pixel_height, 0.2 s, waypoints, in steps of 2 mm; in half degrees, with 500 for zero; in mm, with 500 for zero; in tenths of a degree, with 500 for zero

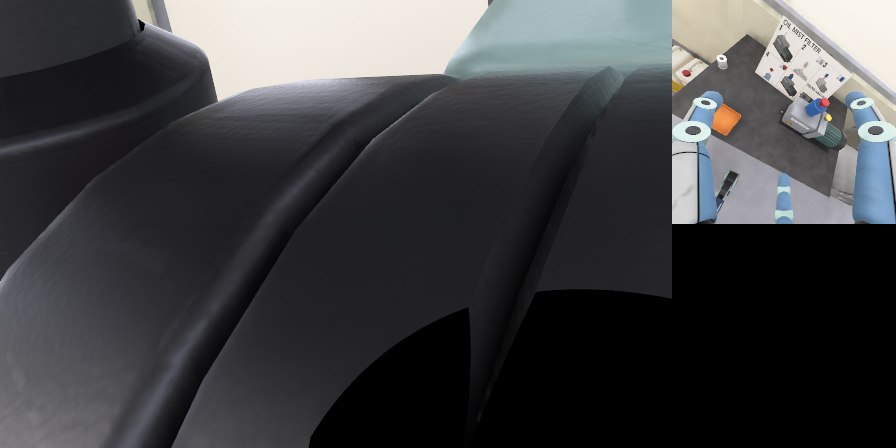R 165 224 487, -22 66 72, 96 1 28, 142, tips 0 -82 147, 71 41 147, -71 41 147. Base. Camera 1408, -5 57 82, 100 8 0

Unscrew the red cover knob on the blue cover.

R503124592 B504468500
